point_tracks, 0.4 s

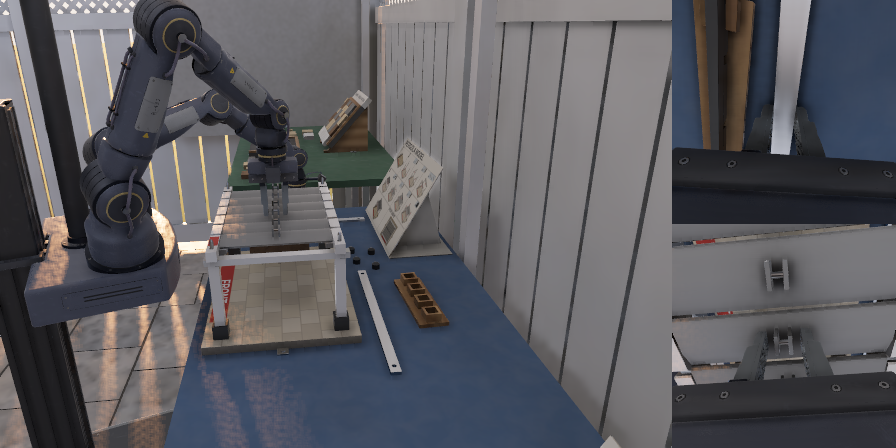R -142 -34 1253, 2 94 35, 99 -6 10, 34. L -130 -12 1835, 2 93 36, 11 35 -93, 22. Base. Camera 1428, -2 -94 -35
0: (271.4, 158.8, 1.211)
1: (263.1, 209.3, 1.251)
2: (286.1, 208.0, 1.256)
10: (295.7, 186.0, 1.792)
11: (297.5, 221.5, 1.815)
12: (297.0, 217.3, 1.854)
base: (0.000, 0.000, 0.000)

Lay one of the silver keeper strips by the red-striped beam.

0: (271.5, 147.9, 1.202)
1: (263.1, 199.1, 1.242)
2: (286.2, 197.8, 1.247)
10: (295.2, 179.6, 1.783)
11: (296.9, 214.3, 1.816)
12: (296.7, 212.3, 1.835)
